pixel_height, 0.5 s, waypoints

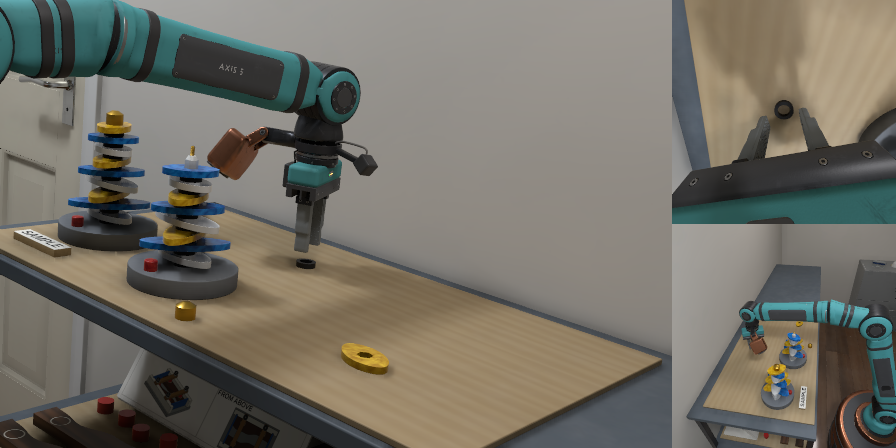R -1 367 1418, 0 100 0, -32 0 -95, 42. Base. Camera 417, 3 23 97, 99 -11 0

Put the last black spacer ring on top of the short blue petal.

R305258020500500500500
